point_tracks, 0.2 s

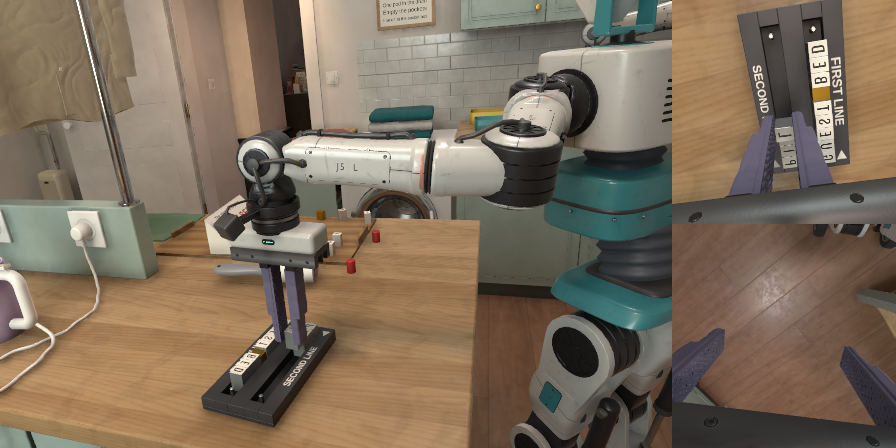R 718 -273 1352, 8 94 34, -89 22 -41, 128. L -66 157 680, 8 94 34, -92 -6 40, 19. Base. Camera 433, -8 -94 -34
0: (588.2, 85.3, 1.311)
1: (600.9, 124.9, 1.382)
2: (566.5, 132.1, 1.322)
10: (279.4, 255.8, 0.639)
11: (277.9, 329.4, 0.688)
12: (301.4, 333.5, 0.672)
base: (0.000, 0.000, 0.000)

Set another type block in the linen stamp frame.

10: (280.8, 263.5, 0.644)
11: (284.7, 337.0, 0.689)
12: (296.7, 339.2, 0.681)
